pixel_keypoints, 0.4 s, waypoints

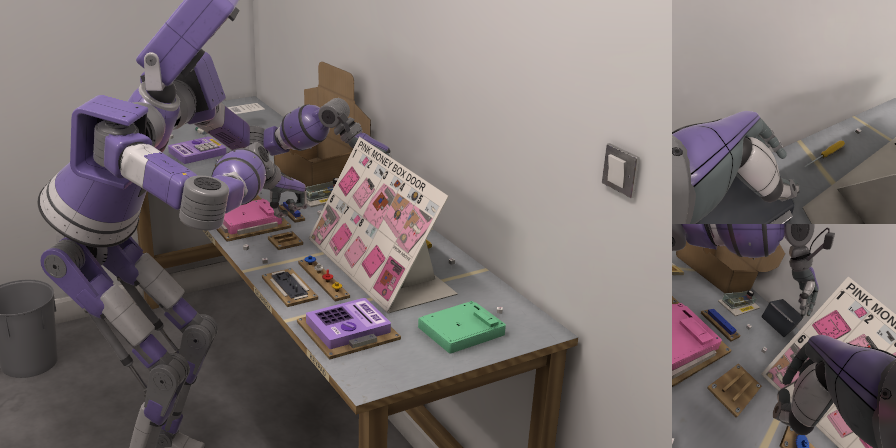R -118 -20 2375, 6 88 48, 78 -34 53, 1, tips 18 35 106, 19 59 108, 6 44 74, -10 41 66. L 116 -119 2540, 8 99 -14, -97 5 -22, 21, tips 15 -22 124, 15 -72 125, 6 -43 75, -10 -40 66. Base. Camera 1122, 0 -90 -44

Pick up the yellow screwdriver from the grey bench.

R449423500449490499457484501t500500500i500500500m500500500r500500500 L561415485559481486571480485t500500500i500500500m500499499r500500500
